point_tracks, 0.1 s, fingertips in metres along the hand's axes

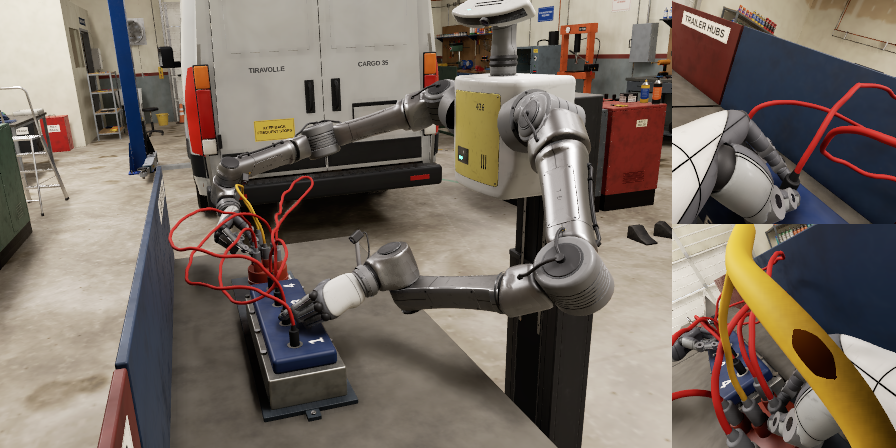R -210 62 1423, 73 64 -25, -54 31 -78, 3, tips 16 38 134, 17 64 136, 7 49 67, -11 47 60. L -92 174 1099, -81 45 38, 34 -16 92, 3, tips 17 -38 133, 18 -65 135, 7 -49 68, -11 -47 60. Base. Camera 604, -5 -95 -29
0: (219.3, 217.3, 1.454)
1: (254.5, 245.9, 1.432)
2: (248.6, 249.0, 1.414)
3 thumb: (0.016, 0.038, 0.134)
4 index: (0.017, 0.064, 0.136)
5 middle: (0.007, 0.049, 0.067)
6 ring: (-0.011, 0.047, 0.060)
10: (337.7, 287.6, 1.053)
11: (290.2, 310.7, 1.109)
12: (285.2, 314.3, 1.088)
13 thumb: (0.017, -0.038, 0.133)
14 index: (0.018, -0.065, 0.135)
15 middle: (0.007, -0.049, 0.068)
16 ring: (-0.011, -0.047, 0.060)
base: (0.000, 0.000, 0.000)

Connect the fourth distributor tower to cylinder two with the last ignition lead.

0: (219.3, 219.2, 1.454)
1: (254.2, 248.0, 1.432)
2: (249.1, 250.8, 1.417)
3 thumb: (0.021, 0.077, 0.114)
4 index: (0.026, 0.024, 0.113)
10: (337.1, 290.4, 1.054)
11: (289.6, 314.1, 1.109)
12: (285.2, 317.3, 1.090)
13 thumb: (0.021, -0.075, 0.115)
14 index: (0.025, -0.026, 0.114)
15 middle: (0.007, -0.049, 0.067)
16 ring: (-0.011, -0.046, 0.060)
